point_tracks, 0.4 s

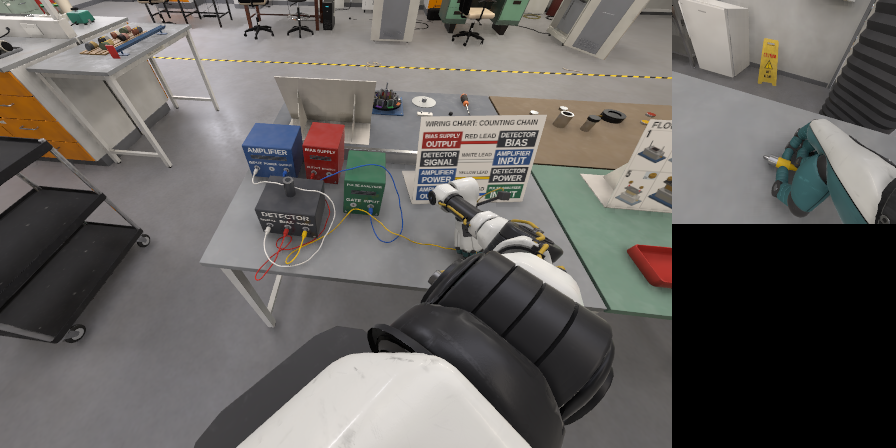R 454 101 781, 42 62 67, -19 77 -60, 1, tips 18 34 106, 18 56 108, 7 44 67, -9 40 59, -21 40 54. Base. Head -38 52. Camera 1536, 0 -61 -79
0: (473.6, 232.1, 0.702)
1: (474.4, 251.3, 0.788)
2: (475.4, 256.9, 0.775)
3: (0.018, 0.034, 0.106)
4: (0.018, 0.056, 0.108)
5: (0.007, 0.044, 0.067)
6: (-0.009, 0.040, 0.059)
7: (-0.021, 0.040, 0.054)
base: (0.000, 0.000, 0.000)
head: (-0.665, 0.907)

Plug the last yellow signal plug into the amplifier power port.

0: (469.4, 218.8, 0.681)
1: (473.6, 238.2, 0.766)
2: (473.4, 243.6, 0.756)
3: (0.019, 0.048, 0.098)
4: (0.022, 0.041, 0.098)
5: (0.007, 0.045, 0.063)
6: (-0.010, 0.041, 0.057)
7: (-0.021, 0.041, 0.051)
